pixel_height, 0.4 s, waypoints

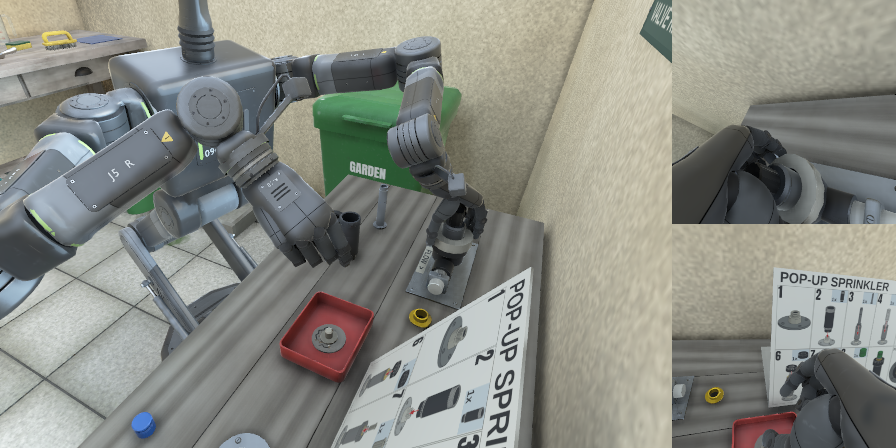R 0 322 392, 35 91 24, 57 0 -82, 24, tips 15 20 124, 16 74 125, 7 44 74, -10 40 66, -22 39 59. L 233 431 570, 0 100 -1, -95 0 -30, 79, tips 14 0 124, 21 -94 125, 4 -94 126, -13 -94 122, -28 -95 107. Base. Camera 511, 1 58 81, 100 -2 0

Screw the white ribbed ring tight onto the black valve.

R330247190500500500499t500500500i500499500m500500500r500500500l500500500 L452234081502454500501t500500500i500500500m500500500r500500500l500500500 B500500500
